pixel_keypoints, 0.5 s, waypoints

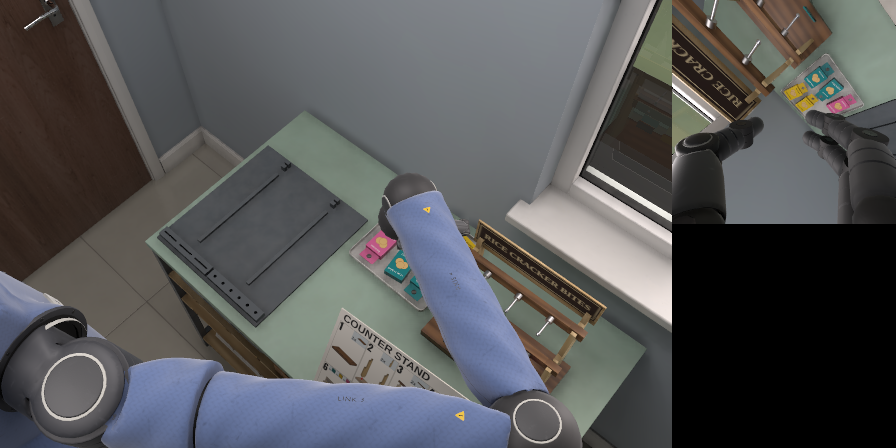R 215 23 1428, 39 12 91, -92 14 37, 53, tips 0 -38 176, 15 37 178, -15 37 178. Base. Camera 1620, -4 -53 -85

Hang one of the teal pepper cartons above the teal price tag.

R577508580608521573577507575t500499500i500500500m500500500 B500500500
